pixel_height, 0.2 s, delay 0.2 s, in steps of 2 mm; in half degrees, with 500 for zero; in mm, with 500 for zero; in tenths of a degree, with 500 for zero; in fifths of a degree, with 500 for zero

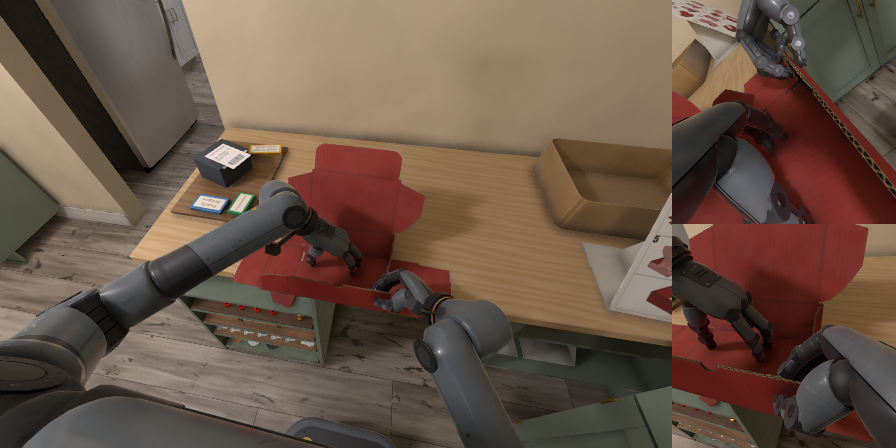R 89 563 267, -64 77 6, 20 9 98, 1, tips 16 41 120, 25 60 123, 6 58 121, -14 43 56. L -7 591 367, 1 100 3, -99 1 15, 82, tips 17 3 123, 28 -96 125, 6 -96 124, -13 -40 66. Base. Head 12 50. Camera 1408, 0 77 64, 100 0 0

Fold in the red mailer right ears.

R376294423494500502499t504520491i499488496m500492497r500500500 L331267404499500502499t501499500i500500500m500499501r500500499
